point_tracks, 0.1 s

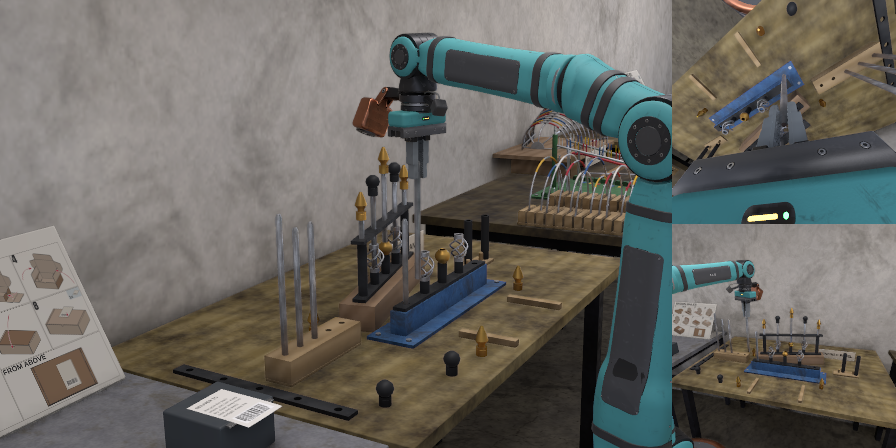R 159 -101 1678, 3 97 23, -80 16 -58, 11. Base. Camera 1410, -3 -97 -23
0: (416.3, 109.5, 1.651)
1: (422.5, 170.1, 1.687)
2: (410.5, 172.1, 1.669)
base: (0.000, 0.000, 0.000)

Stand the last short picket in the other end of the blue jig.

0: (432.9, 98.9, 1.701)
1: (437.1, 158.2, 1.735)
2: (430.0, 159.5, 1.723)
